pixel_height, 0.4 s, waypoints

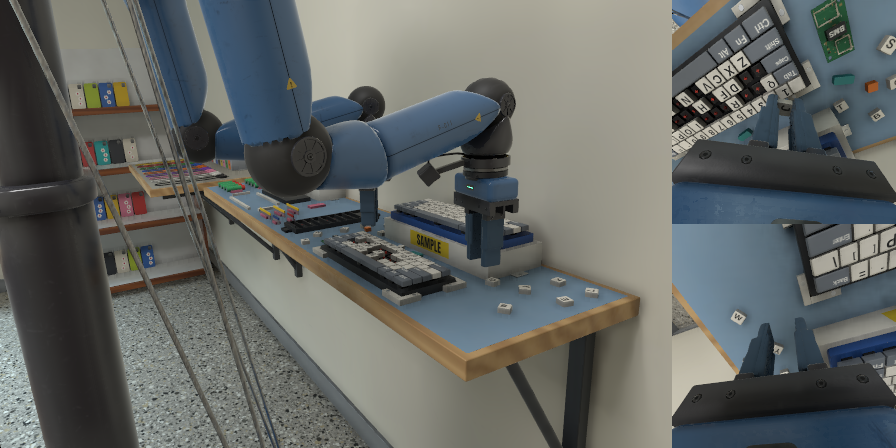R 212 254 718, 0 100 0, -31 0 95, 28. L 55 254 977, 0 100 1, 24 -1 97, 17. Base. Camera 319, -1 26 97, 100 6 0

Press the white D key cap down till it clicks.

R538260065500506500500 L377229065499563500496 B499501500
